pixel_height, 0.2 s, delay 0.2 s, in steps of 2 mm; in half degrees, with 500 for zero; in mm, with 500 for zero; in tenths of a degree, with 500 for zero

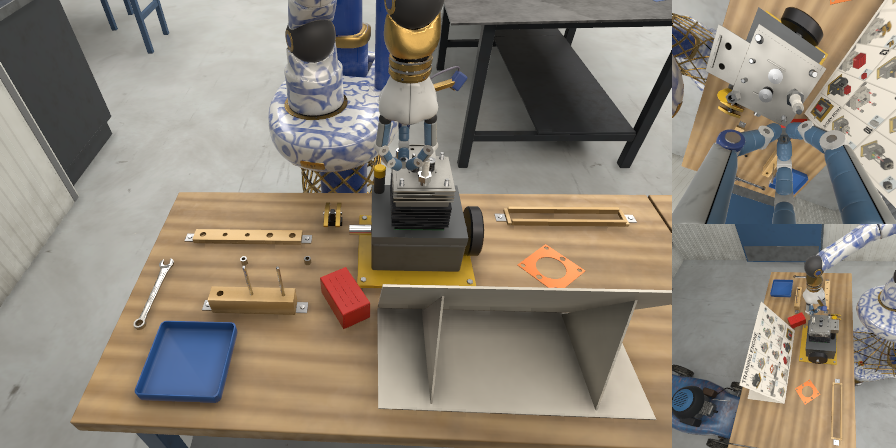R 93 444 599, 1 100 0, -6 0 -100, 8, tips 0 -11 146, 10 5 146, -11 7 146. Base. Camera 1450, -3 70 71, 100 4 0

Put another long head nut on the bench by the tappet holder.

R389153509500500500492t500511495i484492491m514491491 B500500500
